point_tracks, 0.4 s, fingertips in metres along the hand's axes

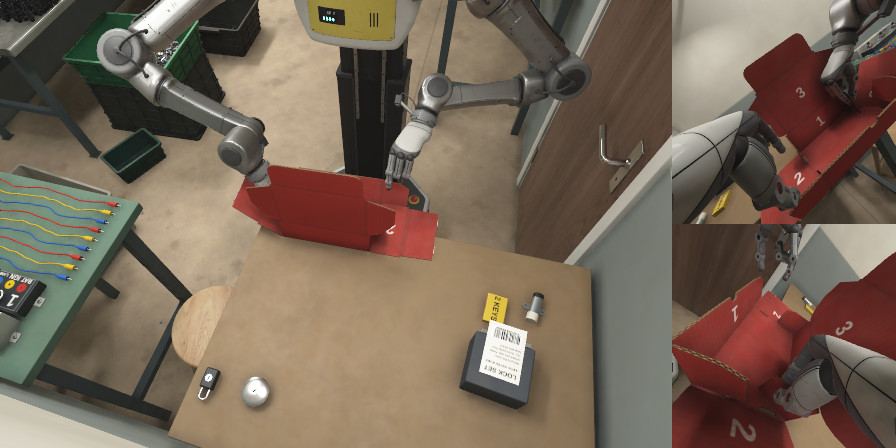R -112 -26 1105, 5 63 77, 90 30 -30, 0, tips 17 43 133, 18 56 135, 7 49 68, -11 47 60. L 151 -116 1071, -14 80 58, 47 -47 75, 36, tips 13 -15 134, 16 -86 136, 7 -47 81, -11 -43 71. Base. Camera 1808, -7 -53 -84
0: (286.2, 181.1, 1.012)
1: (289.2, 212.1, 1.108)
2: (295.8, 214.4, 1.102)
3 thumb: (0.017, 0.043, 0.133)
4 index: (0.018, 0.056, 0.135)
5 middle: (0.007, 0.049, 0.068)
6 ring: (-0.011, 0.047, 0.060)
10: (404.8, 134.6, 1.001)
11: (397.7, 173.8, 1.092)
12: (389.8, 182.2, 1.050)
13 thumb: (0.013, -0.015, 0.134)
14 index: (0.016, -0.086, 0.136)
15 middle: (0.007, -0.047, 0.081)
16 ring: (-0.011, -0.043, 0.071)
base: (0.000, 0.000, 0.000)

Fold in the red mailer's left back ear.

0: (286.6, 184.0, 1.021)
1: (289.5, 214.4, 1.117)
2: (296.0, 216.6, 1.111)
3 thumb: (0.020, 0.070, 0.121)
4 index: (0.024, 0.028, 0.120)
5 middle: (0.007, 0.048, 0.068)
10: (409.7, 129.7, 1.006)
11: (402.6, 168.9, 1.097)
12: (395.2, 177.4, 1.056)
13 thumb: (0.013, -0.014, 0.134)
15 middle: (0.006, -0.047, 0.080)
